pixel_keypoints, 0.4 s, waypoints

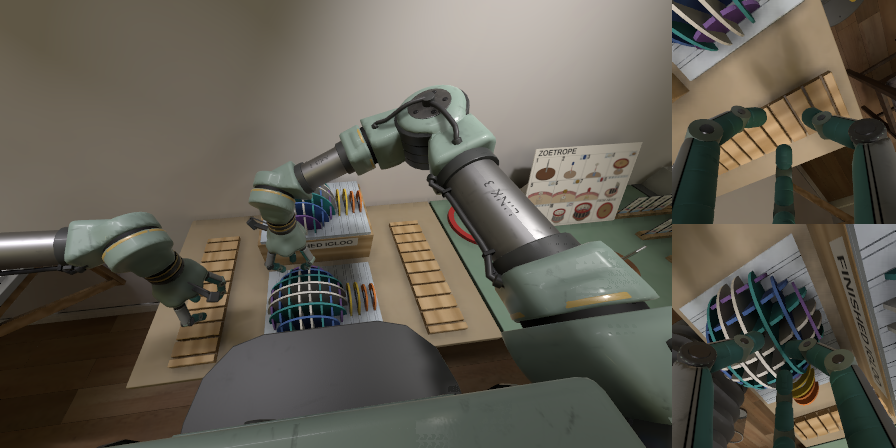R -114 100 591, 0 66 75, 79 -46 40, 31, tips 0 -30 146, 9 5 146, -26 16 146. L -304 182 518, 0 65 76, 11 75 -65, 40, tips 0 28 147, 24 -14 147, -24 -14 147. Base. Camera 683, 0 -66 -75

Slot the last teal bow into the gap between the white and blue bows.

R451528551451572547464559540t500500500i499500500m500500500 L341579499t500500500i500500500m500500501 B500500500
